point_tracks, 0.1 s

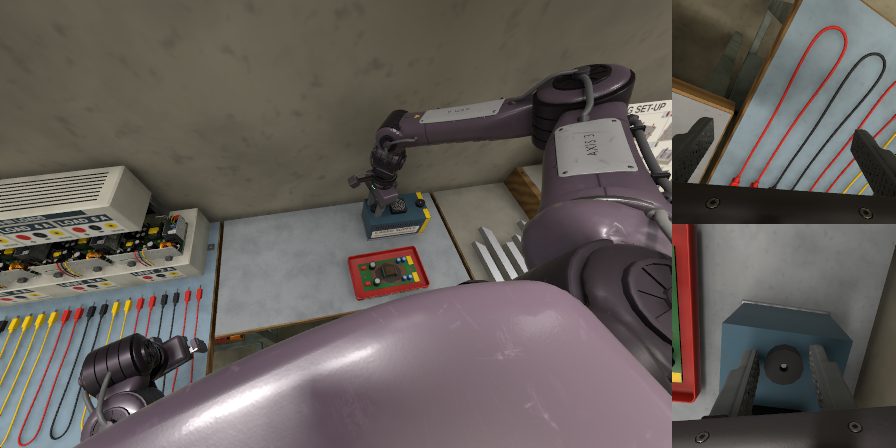R 123 -52 777, -4 54 84, -37 -79 49, 40. L -355 308 537, -18 49 85, -83 39 -40, 110. Base. Camera 751, 0 -53 -85
0: (381.2, 180.8, 0.676)
1: (377.9, 213.9, 0.762)
2: (369.4, 199.7, 0.791)
10: (147.8, 363.1, 0.435)
11: (139.4, 382.7, 0.511)
12: (204.2, 345.6, 0.564)
base: (0.000, 0.000, 0.000)

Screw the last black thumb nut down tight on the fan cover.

0: (381.2, 181.0, 0.676)
1: (376.4, 211.4, 0.767)
2: (370.9, 202.5, 0.786)
10: (147.8, 363.0, 0.435)
11: (139.5, 382.7, 0.511)
12: (204.2, 345.6, 0.564)
